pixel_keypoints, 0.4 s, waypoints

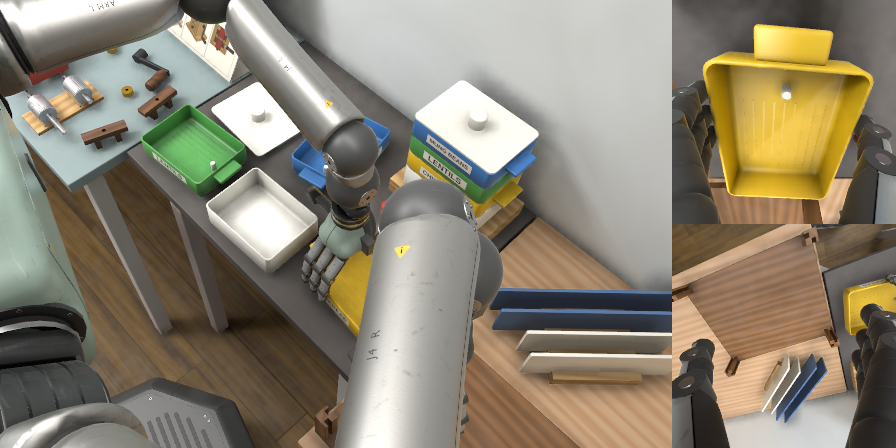R 100 168 759, -2 55 84, -47 -75 47, 126, tips 0 -75 145, 23 74 147, 0 74 147, -23 74 147. L 19 67 1121, -2 55 84, 78 -52 36, 126, tips 0 73 145, 23 -70 147, 0 -70 147, -23 -70 147. Base. Camera 1028, 2 -55 -84

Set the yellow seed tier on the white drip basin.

R599650501618795501552637501 L512499500538526497480587502t500491504i500506502m500506502r500506502 B500500500
